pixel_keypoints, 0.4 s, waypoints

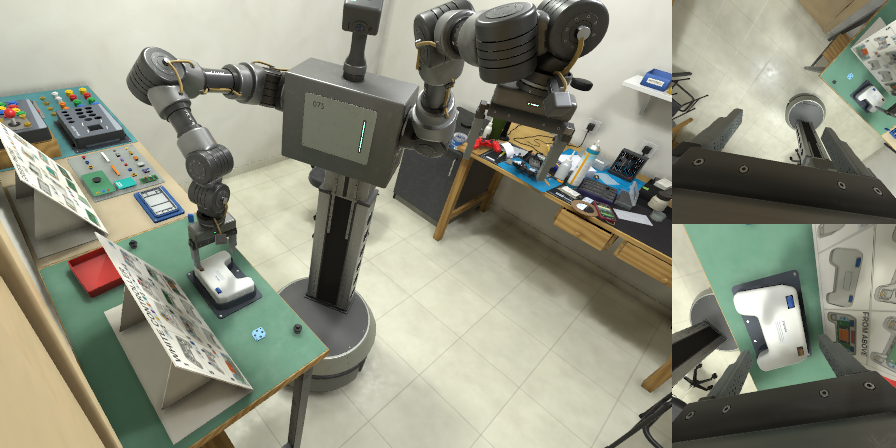R -327 87 1067, -13 77 63, -75 35 -57, 92. L 279 -103 650, -12 76 63, -92 -33 21, 110. Camera 914, 12 -77 -63

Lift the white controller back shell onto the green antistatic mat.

R378529549399563544363588547 L699300500
